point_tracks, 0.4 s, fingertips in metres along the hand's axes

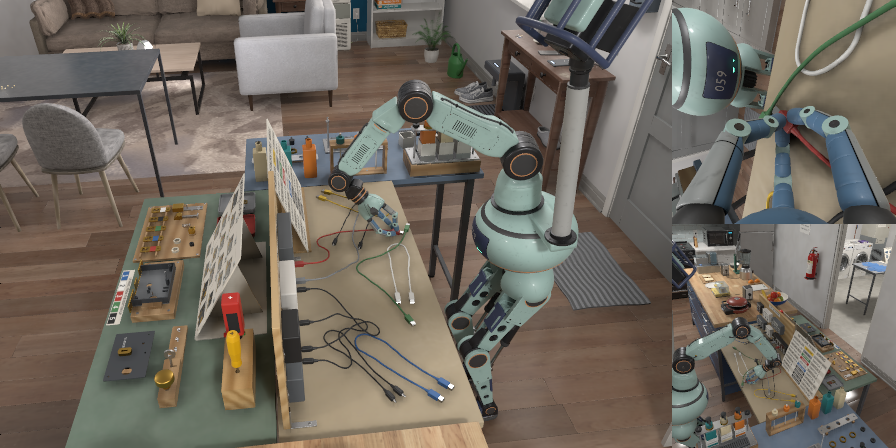R 195 17 1883, 71 67 21, -64 50 58, 6, tips 0 -6 145, 13 5 146, -12 5 146. Base. Camera 1965, -2 -82 -57
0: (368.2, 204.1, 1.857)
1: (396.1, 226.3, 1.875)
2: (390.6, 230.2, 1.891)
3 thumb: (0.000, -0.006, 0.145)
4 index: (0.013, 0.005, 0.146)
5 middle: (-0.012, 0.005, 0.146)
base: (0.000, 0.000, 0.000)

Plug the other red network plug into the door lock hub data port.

0: (368.4, 199.5, 1.847)
1: (395.7, 222.5, 1.867)
2: (391.5, 225.5, 1.879)
3 thumb: (0.000, 0.001, 0.141)
4 index: (-0.003, 0.000, 0.137)
5 middle: (0.004, -0.001, 0.137)
